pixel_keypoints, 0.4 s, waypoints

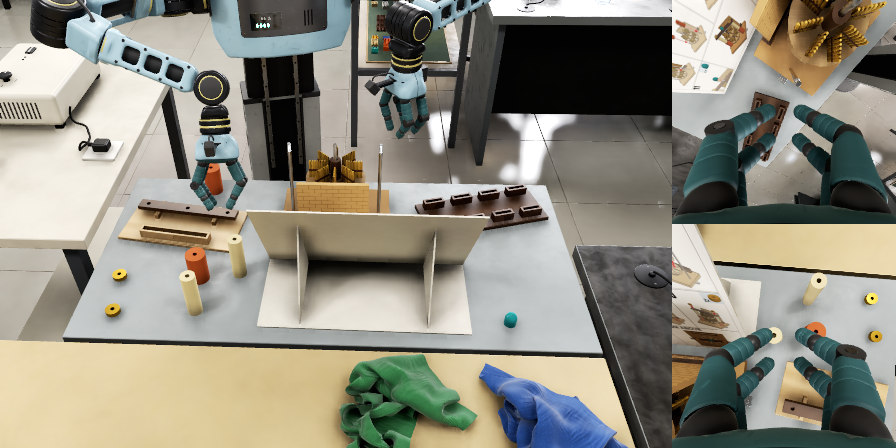R -229 -45 1235, 4 97 23, -100 4 -3, 23, tips 19 -19 131, 19 19 131, -19 19 131, -19 -19 131. L 138 -203 1289, 2 76 65, -51 -56 65, 18, tips 18 18 131, 19 -17 131, -19 -17 131, -19 17 131. Base. Camera 1754, -1 -76 -65

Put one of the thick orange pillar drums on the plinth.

R332434538369506538347521521t500499500i500500500m500500500r500499500 L567274500560347500569359500i500500500m500500500r500500500 B500500500
